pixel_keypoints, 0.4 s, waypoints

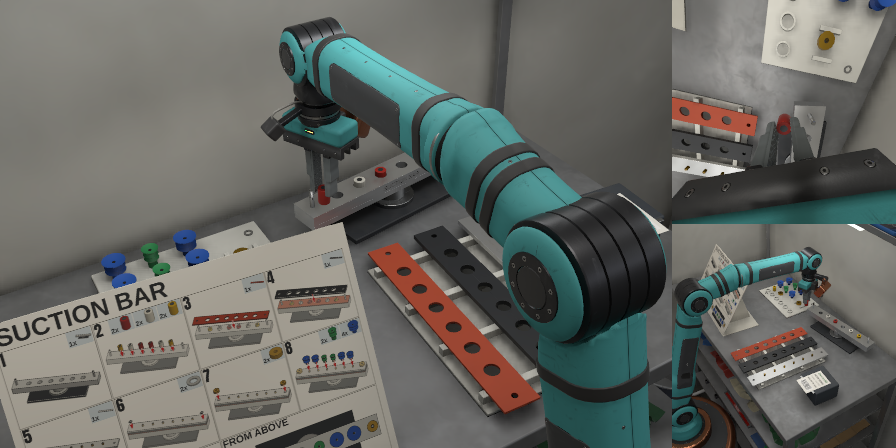R -19 -61 1296, 5 82 58, -79 -32 52, 19. Base. Camera 849, -4 -81 -59

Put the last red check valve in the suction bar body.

R556264584561364585551359576 B500500500
